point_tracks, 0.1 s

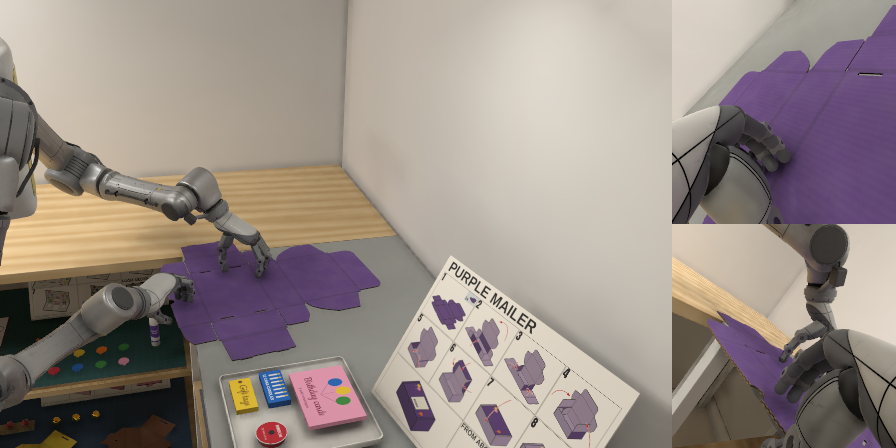R -365 187 1473, 20 57 80, 38 -79 48, 45, tips 14 20 134, 25 81 135, 7 81 135, -11 82 131. L -233 113 1621, -5 90 43, -99 -9 6, 68, tips 12 -8 134, 25 -92 135, 6 -92 135, -11 -94 131. Base. Camera 817, 3 -90 -43
0: (150.1, 279.5, 1.377)
1: (165.4, 318.8, 1.457)
2: (179.6, 294.3, 1.488)
3: (0.014, 0.020, 0.134)
4: (0.025, 0.081, 0.135)
5: (0.007, 0.081, 0.135)
6: (-0.011, 0.082, 0.131)
10: (240.4, 224.8, 1.569)
11: (223.3, 266.9, 1.623)
12: (258.3, 270.1, 1.618)
13: (0.012, -0.008, 0.134)
14: (0.025, -0.092, 0.135)
15: (0.006, -0.092, 0.135)
16: (-0.011, -0.094, 0.131)
base: (0.000, 0.000, 0.000)

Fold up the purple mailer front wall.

0: (156.9, 278.6, 1.382)
1: (171.6, 318.0, 1.462)
2: (185.8, 293.4, 1.493)
3: (0.013, 0.020, 0.134)
4: (0.025, 0.080, 0.135)
5: (0.006, 0.081, 0.135)
10: (240.4, 228.8, 1.574)
11: (222.5, 270.4, 1.628)
12: (257.9, 274.1, 1.623)
14: (0.025, -0.094, 0.136)
15: (0.006, -0.094, 0.135)
16: (-0.011, -0.095, 0.131)
